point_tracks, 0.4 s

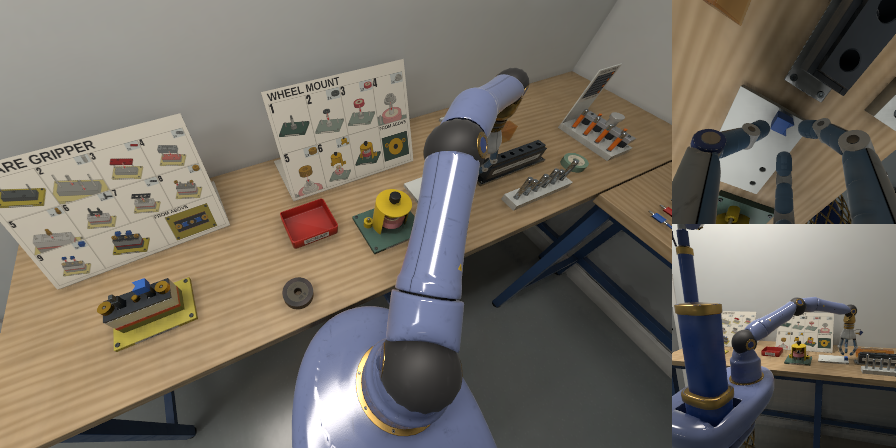R 390 -159 859, 0 60 80, 44 72 -54, 35, tips 0 -26 146, 22 13 147, -22 13 146. Base. Head -14 54. Camera 666, 0 -59 -81
0: (484.6, 134.3, 0.763)
1: (461.5, 163.0, 0.874)
2: (474.4, 174.7, 0.844)
3: (0.000, -0.026, 0.146)
4: (0.022, 0.013, 0.147)
5: (-0.022, 0.013, 0.146)
base: (0.000, 0.000, 0.000)
head: (-0.246, 0.943)

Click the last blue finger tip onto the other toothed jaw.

0: (481.3, 139.7, 0.777)
1: (458.9, 166.9, 0.888)
2: (471.5, 178.6, 0.859)
4: (0.021, 0.013, 0.147)
